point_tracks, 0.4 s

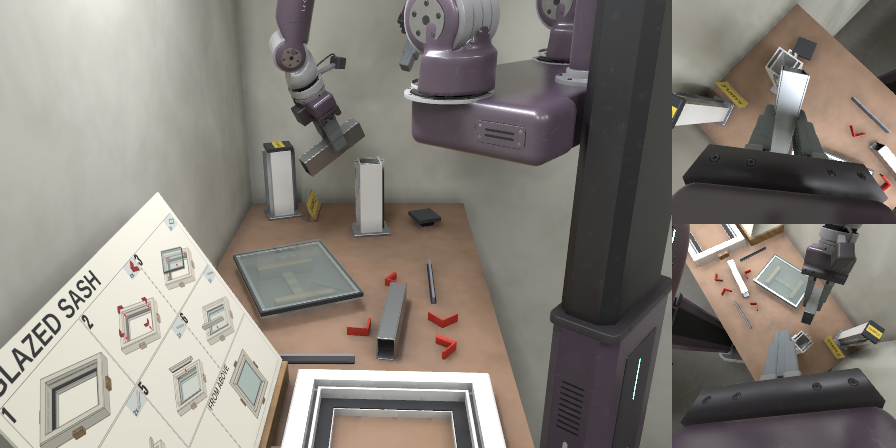R 144 -330 1307, -40 91 -13, -86 -32 39, 0. L -4 -173 1319, 38 66 65, 52 44 -74, 29. Base. Camera 579, -3 -92 -38
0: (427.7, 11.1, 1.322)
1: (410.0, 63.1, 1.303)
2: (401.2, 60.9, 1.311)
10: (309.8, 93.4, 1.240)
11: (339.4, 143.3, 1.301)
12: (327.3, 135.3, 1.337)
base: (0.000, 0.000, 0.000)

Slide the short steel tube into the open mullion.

0: (426.2, 16.2, 1.319)
1: (401.0, 64.1, 1.295)
2: (393.3, 62.3, 1.307)
10: (332.1, 70.3, 1.193)
11: (362.9, 110.7, 1.277)
12: (355.8, 108.1, 1.290)
